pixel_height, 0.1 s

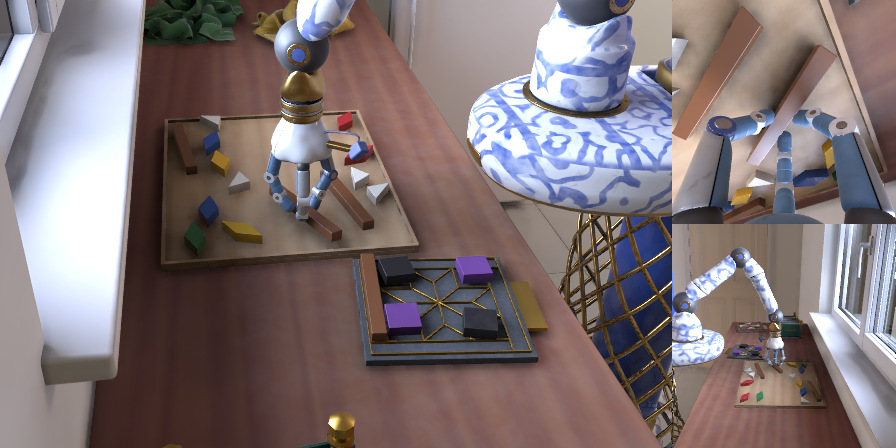R -37 631 1028, 0 100 -1, -81 -1 -58, 24, tips 0 -21 146, 16 10 145, -16 10 146. Base. Camera 667, 1 54 84, 100 -3 0

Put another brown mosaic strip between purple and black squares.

R304200051500496500485t500505498i496497498m504497498 B500500500
